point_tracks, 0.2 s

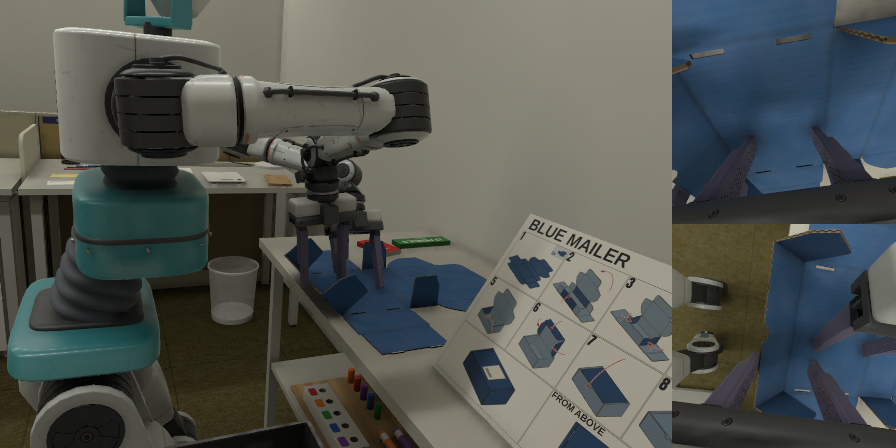R -26 106 1061, 0 95 30, 92 -12 38, 71. L 56 135 1141, 12 98 -19, 92 -4 39, 81. Base. Camera 447, 8 -96 -27
0: (321.9, 218.8, 1.025)
1: (301.6, 277.7, 1.044)
2: (342.4, 270.9, 1.078)
10: (353.3, 231.0, 1.163)
11: (380.2, 281.8, 1.161)
12: (339.2, 285.6, 1.121)
base: (0.000, 0.000, 0.000)

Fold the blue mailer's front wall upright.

0: (331.2, 216.4, 1.031)
1: (306.8, 273.9, 1.046)
2: (346.6, 270.4, 1.082)
10: (351.7, 235.0, 1.164)
11: (378.4, 285.9, 1.162)
12: (337.2, 289.8, 1.122)
